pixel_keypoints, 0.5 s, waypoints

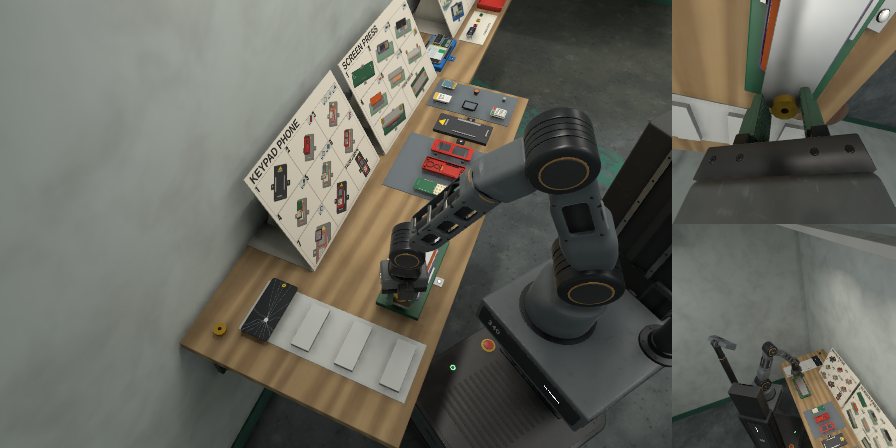R 145 157 1116, 3 61 79, 100 -5 1, 38. Base. Camera 1035, -2 -61 -79

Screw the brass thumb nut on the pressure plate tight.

R568559500557611493569595507 B500500500
